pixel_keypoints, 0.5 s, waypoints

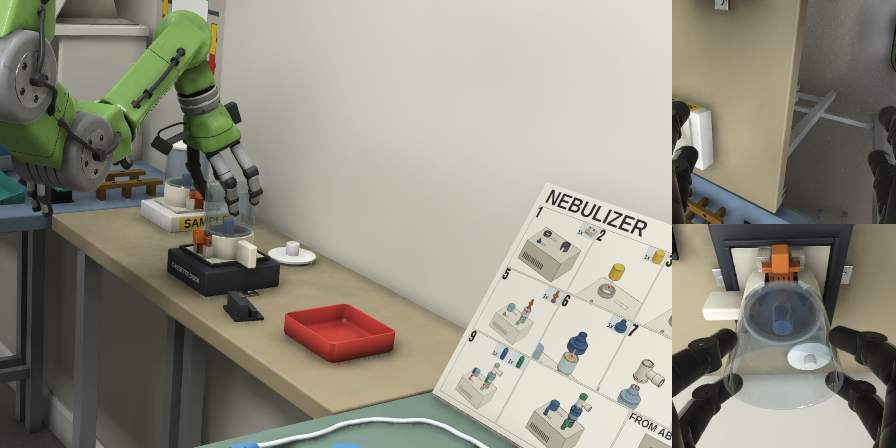R -162 -44 1709, 23 85 48, -58 -28 77, 63, tips 19 -40 146, 18 39 146, -18 39 146, -18 -40 146. L -400 -65 1758, 27 83 48, -72 51 -47, 126, tips 18 74 147, 18 -74 147, -18 -74 147, -18 74 147. Base. Camera 579, 9 -96 -28

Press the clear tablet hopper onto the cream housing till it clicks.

R372366502403479505381461499t500529493i502457486m502459487r502542487 L216337500207471500284403500i500500500m500500500 B500500500
